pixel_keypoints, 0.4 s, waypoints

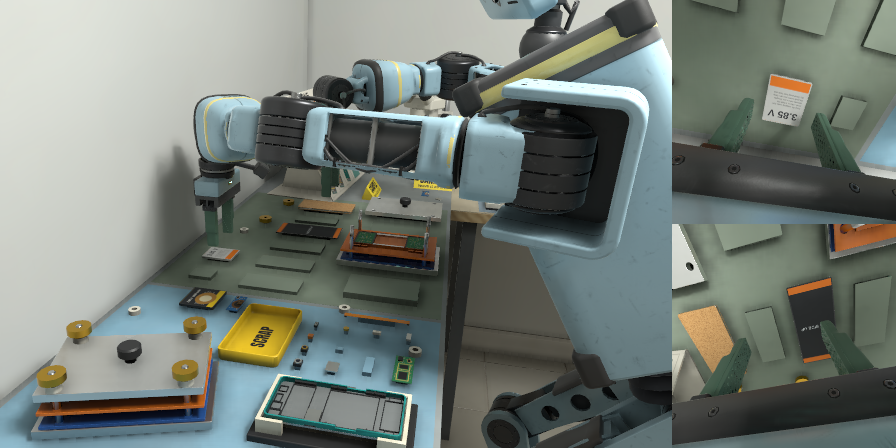R -13 -86 1262, -3 94 34, -20 33 -92, 76. L -229 18 1105, -3 94 35, -21 33 -92, 64. Base. Camera 1221, 3 -94 -35

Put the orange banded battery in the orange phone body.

R488366517491435516482451518 L382426500 B500500500
